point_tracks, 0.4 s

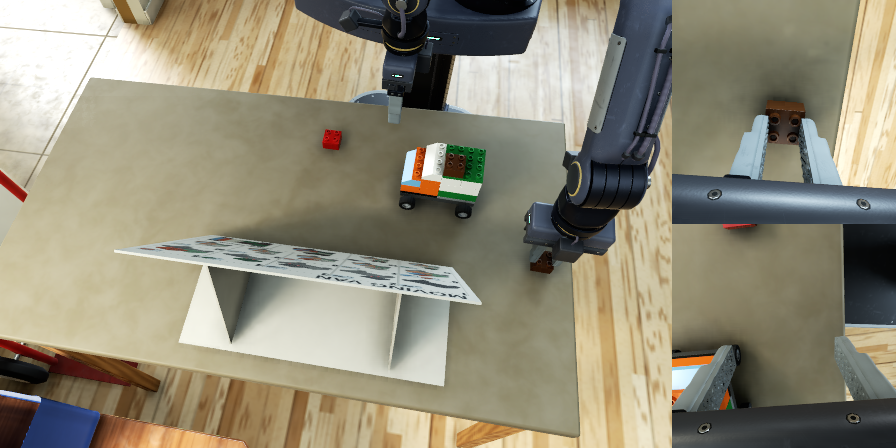R 110 -222 858, 5 46 88, 22 -87 44, 80. L 339 51 792, 5 47 88, 97 17 -15, 25. Base. Camera 773, -5 -46 -88
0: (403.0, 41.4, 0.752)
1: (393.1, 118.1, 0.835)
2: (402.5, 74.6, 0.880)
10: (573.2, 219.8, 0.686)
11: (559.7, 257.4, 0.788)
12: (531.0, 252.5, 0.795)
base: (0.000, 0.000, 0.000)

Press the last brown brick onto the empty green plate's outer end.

0: (403.1, 41.4, 0.752)
1: (393.2, 118.1, 0.835)
2: (402.5, 74.7, 0.880)
10: (583.8, 196.2, 0.642)
11: (564.4, 238.6, 0.746)
12: (541.4, 234.8, 0.751)
